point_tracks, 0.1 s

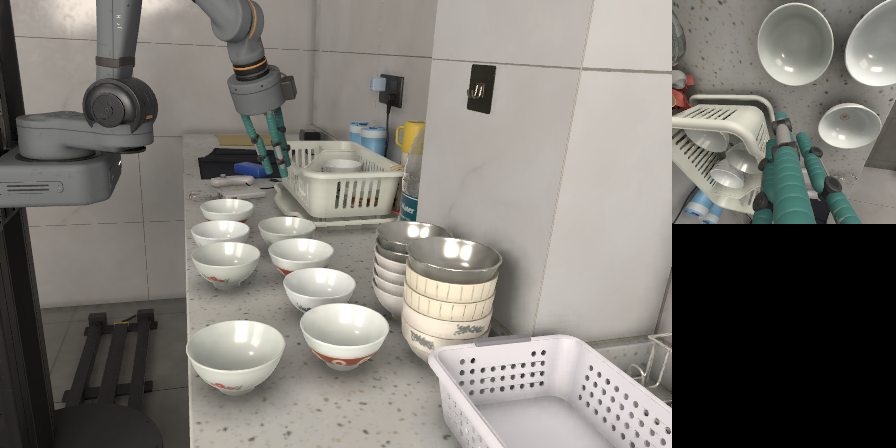R -118 -120 1096, 18 79 58, -55 57 -61, 32. Camera 394, 5 -95 -31
0: (262.9, 112.0, 1.026)
1: (285.8, 158.6, 1.111)
2: (270.3, 171.5, 1.080)

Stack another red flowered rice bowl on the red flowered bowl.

0: (257.3, 120.4, 0.972)
1: (277.2, 168.1, 1.063)
2: (263.9, 182.4, 1.028)
